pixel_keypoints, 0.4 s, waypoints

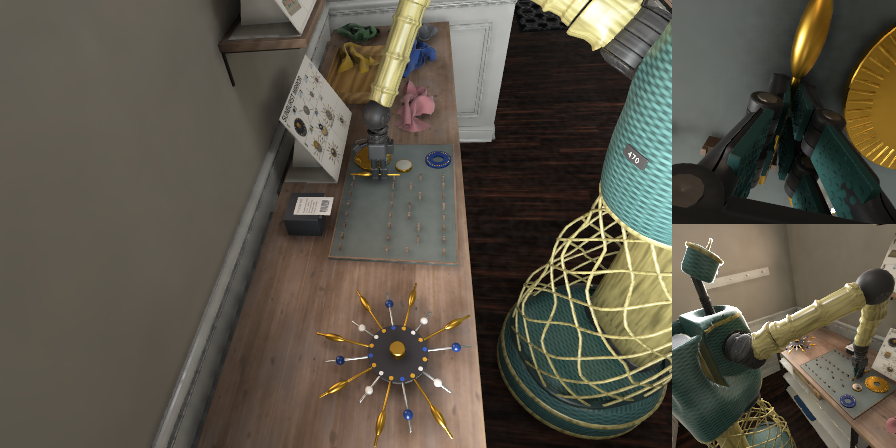R 149 -172 1405, 13 67 73, 16 -74 65, 5. Camera 966, -13 -67 -73

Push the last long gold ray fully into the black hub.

R541375493542421496543416491
